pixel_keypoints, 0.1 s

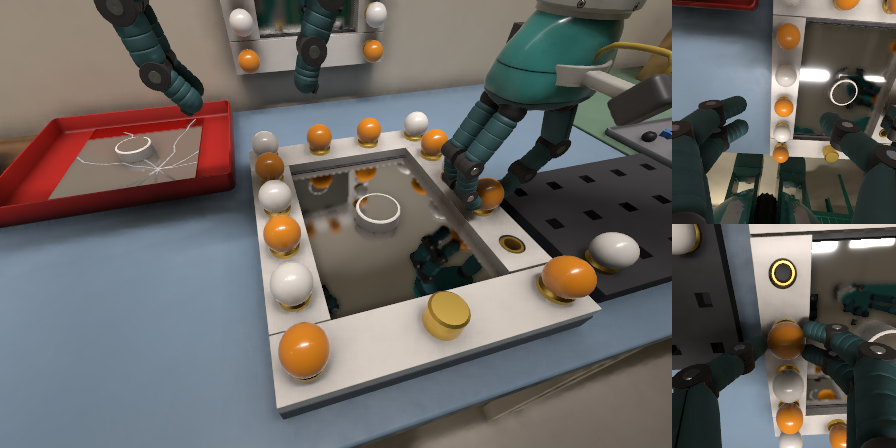R 158 -38 292, -2 70 71, -96 18 -21, 30, tips 0 -23 144, 12 24 147, -12 23 146. L -61 -102 198, 0 70 72, 96 -19 19, 64, tips 0 41 145, 12 -40 146, -12 -40 146. Base. Head -9 46. Camera 242, 0 -70 -72

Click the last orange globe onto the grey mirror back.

R722237481679431492626444481t500491501i500508500m500508500 L345052503473272504345291500t500500500i500499500m500499500 B500500500
